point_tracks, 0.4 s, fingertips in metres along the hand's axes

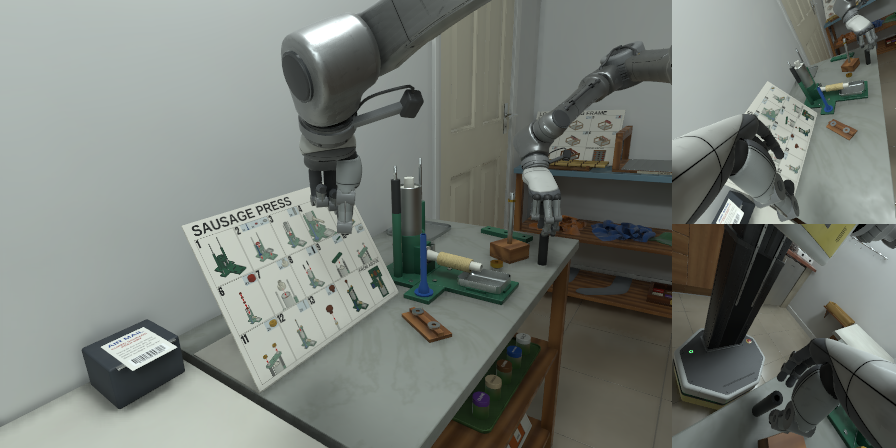R 524 7 1083, 7 95 29, -16 30 -94, 41, tips 14 22 134, 26 79 135, 7 80 135, -11 43 71. L 11 4 592, 7 95 30, 10 29 -95, 20, tips 16 -25 122, 17 -76 123, 7 -47 80, -11 -43 71. Base. Camera 1202, -7 -95 -30
0: (548.0, 178.7, 1.048)
1: (540.8, 222.3, 1.112)
2: (547.9, 229.8, 1.054)
3 thumb: (0.014, 0.022, 0.134)
4 index: (0.026, 0.079, 0.135)
5 middle: (0.007, 0.080, 0.135)
6 ring: (-0.011, 0.043, 0.071)
10: (337.1, 137.2, 0.556)
11: (344.5, 230.4, 0.573)
12: (341.2, 221.8, 0.611)
13 thumb: (0.016, -0.025, 0.122)
14 index: (0.017, -0.076, 0.123)
15 middle: (0.007, -0.047, 0.080)
16 ring: (-0.011, -0.043, 0.071)
base: (0.000, 0.000, 0.000)

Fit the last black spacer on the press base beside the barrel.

0: (547.2, 188.2, 1.054)
1: (540.1, 230.9, 1.118)
2: (547.1, 238.8, 1.061)
4 index: (0.025, 0.080, 0.135)
10: (337.1, 137.2, 0.557)
11: (344.5, 230.3, 0.573)
12: (341.2, 221.8, 0.611)
